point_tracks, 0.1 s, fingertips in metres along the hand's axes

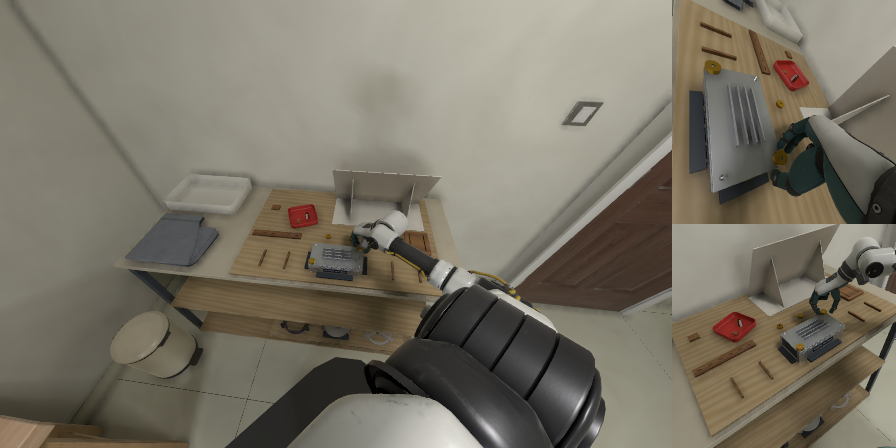R 97 89 865, 2 70 72, -64 -54 54, 32, tips 14 23 124, 23 70 125, 6 70 125, -10 41 66, -21 40 58. Base. Head -39 45. Camera 760, 0 -70 -71
0: (362.3, 224.5, 0.779)
1: (364.9, 250.1, 0.851)
2: (355.5, 242.0, 0.879)
3 thumb: (0.014, 0.023, 0.124)
4 index: (0.023, 0.070, 0.125)
5 middle: (0.006, 0.070, 0.125)
6 ring: (-0.010, 0.041, 0.066)
7 little: (-0.021, 0.040, 0.058)
base: (0.000, 0.000, 0.000)
head: (-0.681, 0.792)

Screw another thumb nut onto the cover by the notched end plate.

0: (362.8, 224.3, 0.780)
1: (366.4, 248.7, 0.856)
2: (354.3, 243.3, 0.875)
5 middle: (0.007, 0.071, 0.125)
7 little: (-0.021, 0.039, 0.059)
